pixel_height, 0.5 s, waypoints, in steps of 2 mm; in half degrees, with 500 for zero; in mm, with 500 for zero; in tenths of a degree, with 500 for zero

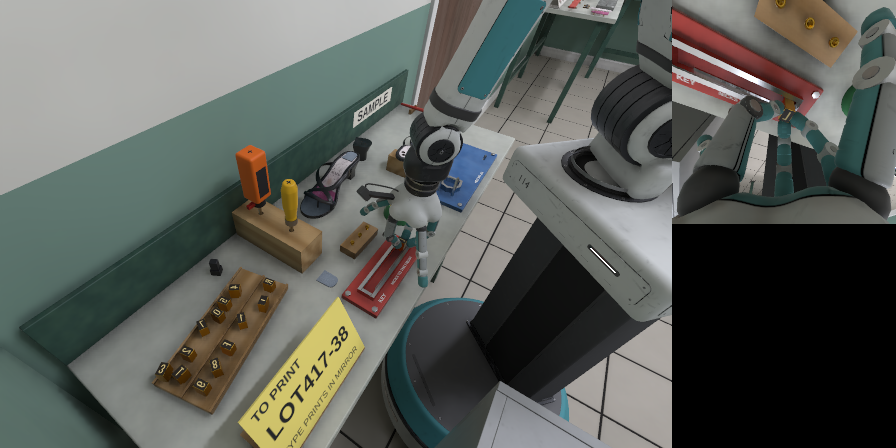R 162 530 486, -2 100 3, 88 1 48, 13, tips 0 -13 146, 104 -34 136, 9 13 147, -8 12 147, -105 -34 136. Base. Camera 1379, 2 71 71, 100 -4 0

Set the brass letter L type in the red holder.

R402241421500500500487t500503499i500500500m497497498r501499499l497499497 B500500500
